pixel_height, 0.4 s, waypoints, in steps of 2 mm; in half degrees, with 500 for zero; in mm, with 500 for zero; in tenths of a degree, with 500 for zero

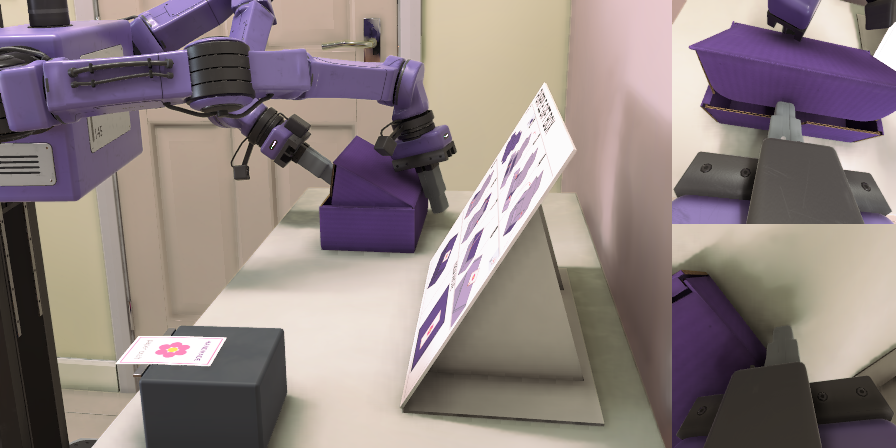R 160 376 1305, 30 95 -6, 83 -29 -47, 0. L -14 332 1339, 80 57 -16, -19 0 -98, 0. Base. Camera 1198, -1 30 95, 100 3 0

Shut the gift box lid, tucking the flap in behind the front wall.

R445211404498500484500 L327177432500500500501 B500500500
